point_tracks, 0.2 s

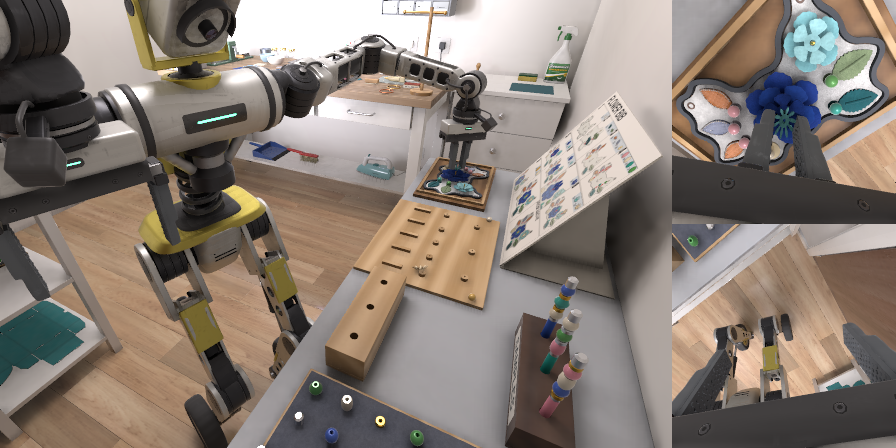R -226 32 349, 0 83 55, -73 38 -57, 110. L 338 -166 971, 1 85 53, -99 10 -14, 19. Base. Camera 457, 0 -83 -56
0: (55.6, 139.1, 0.282)
1: (173.8, 229.4, 0.385)
2: (29.7, 286.1, 0.312)
10: (463.9, 120.2, 0.907)
11: (449.3, 163.9, 0.968)
12: (462.6, 162.8, 0.974)
base: (0.000, 0.000, 0.000)

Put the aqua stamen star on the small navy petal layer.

0: (55.7, 139.0, 0.282)
1: (173.8, 229.3, 0.385)
2: (29.7, 286.0, 0.312)
10: (463.9, 121.2, 0.908)
11: (449.7, 164.9, 0.969)
12: (462.2, 163.8, 0.974)
